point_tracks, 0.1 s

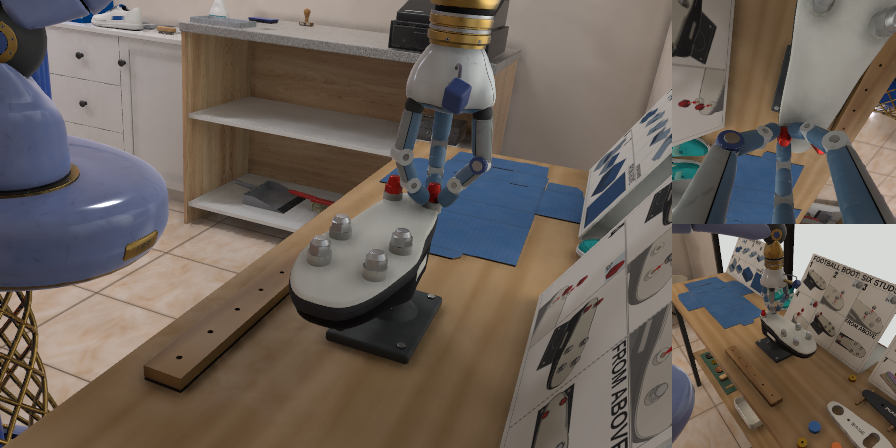R 104 -37 652, -9 92 38, -79 -30 53, 12, tips 0 -14 147, 12 7 147, -12 7 147. Base. Camera 356, 8 -92 -38
0: (451.7, 73.3, 0.606)
1: (446.7, 192.5, 0.644)
2: (420.4, 184.4, 0.661)
3: (0.000, -0.014, 0.147)
4: (0.012, 0.007, 0.147)
5: (-0.012, 0.007, 0.147)
base: (0.000, 0.000, 0.000)

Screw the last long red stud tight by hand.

0: (451.5, 72.7, 0.605)
1: (441.5, 190.5, 0.646)
2: (424.8, 185.4, 0.657)
3: (0.000, -0.007, 0.144)
4: (0.004, 0.003, 0.143)
5: (-0.005, 0.002, 0.143)
